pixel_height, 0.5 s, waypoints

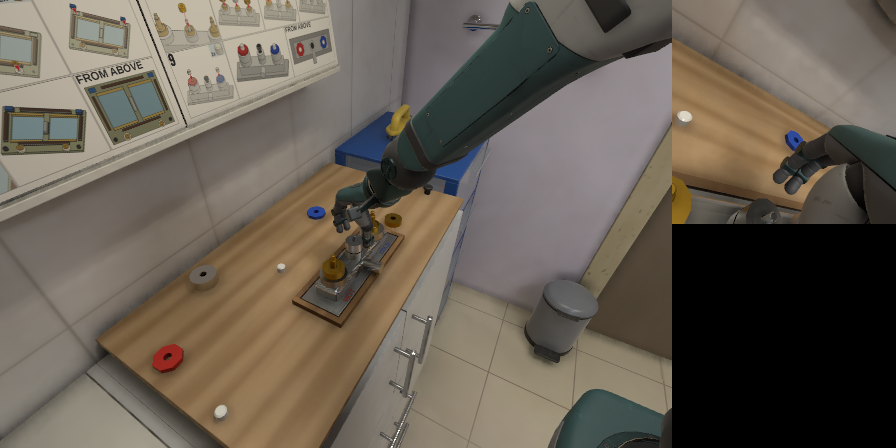R 23 427 525, -1 100 2, -50 -2 86, 49, tips 3 16 123, 24 79 126, 7 80 125. Base. Camera 553, -1 61 80, 100 2 0

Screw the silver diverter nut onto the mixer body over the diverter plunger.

R353240126500498500503t512498502i500500500 B500500501
